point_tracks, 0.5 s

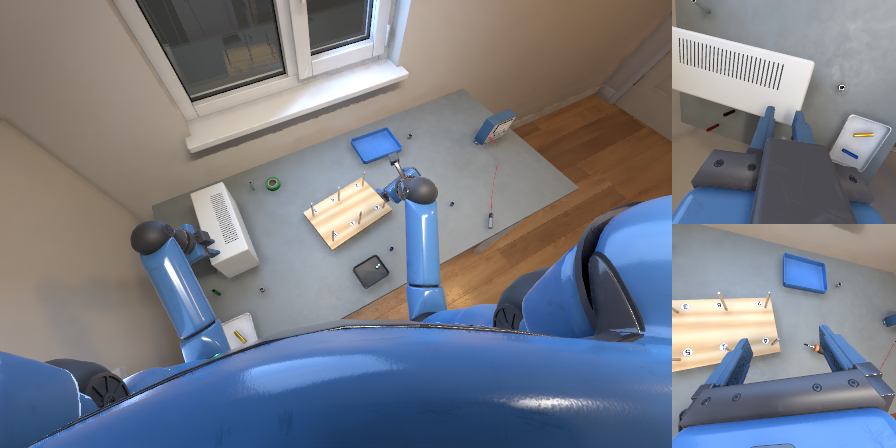R 183 -134 843, -8 -27 96, 77 -62 -11, 94. L -366 71 771, 8 19 98, 50 84 -20, 27. Base. Camera 931, 0 -47 -88
0: (404.7, 186.1, 0.728)
1: (378.1, 192.4, 0.849)
2: (406.5, 169.6, 0.837)
10: (183.9, 242.7, 0.653)
11: (213.6, 254.3, 0.766)
12: (207.0, 240.4, 0.776)
base: (0.000, 0.000, 0.000)

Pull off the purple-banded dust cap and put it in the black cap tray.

0: (404.6, 186.1, 0.728)
1: (378.1, 192.4, 0.850)
2: (406.4, 169.5, 0.837)
10: (152.1, 255.2, 0.703)
11: (187.6, 261.3, 0.816)
12: (182.3, 247.7, 0.824)
